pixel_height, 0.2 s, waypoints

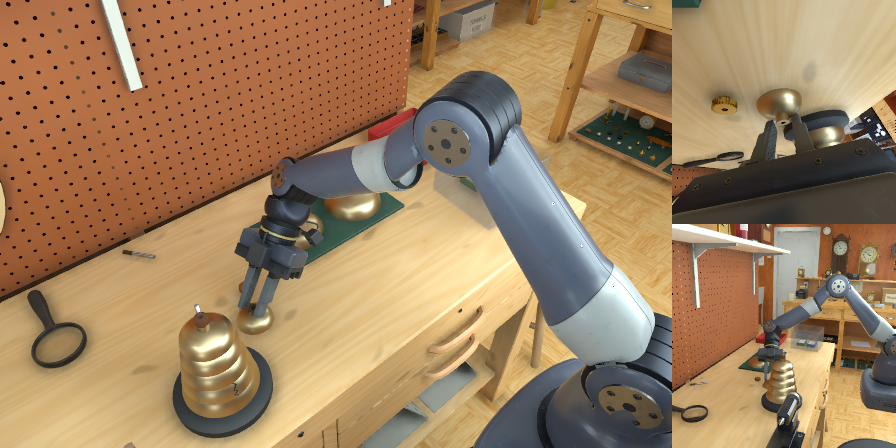R -156 678 543, -36 77 -53, 83 1 -56, 24. Base. Camera 715, -2 67 74, 100 2 0

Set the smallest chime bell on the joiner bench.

R252305036500500500510
